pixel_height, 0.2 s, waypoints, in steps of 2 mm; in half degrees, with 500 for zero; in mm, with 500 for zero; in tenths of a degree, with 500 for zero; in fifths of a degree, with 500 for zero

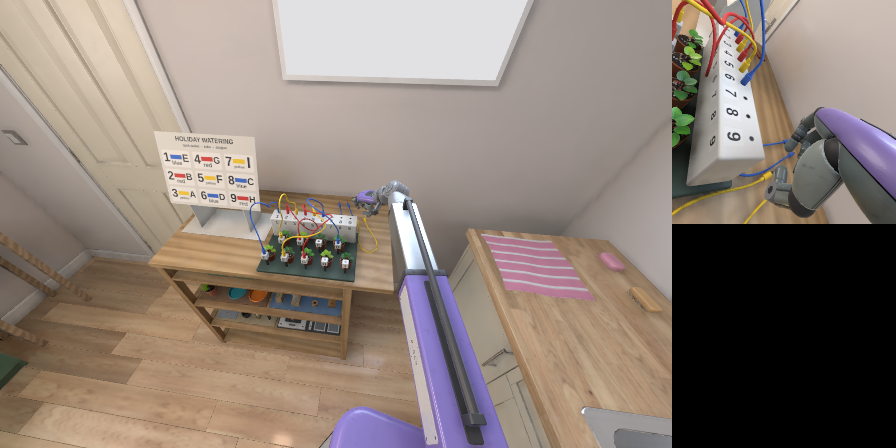R 111 634 765, -5 98 21, -70 -18 69, 6, tips 18 30 104, 18 66 105, 6 36 86, -9 32 78, -18 32 70. Base. Head 18 43. Camera 1686, 0 68 74, 100 0 0

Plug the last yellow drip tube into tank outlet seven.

R362210516520472486499t500500500i500500500m500500499r500500499l500500501 B500501500
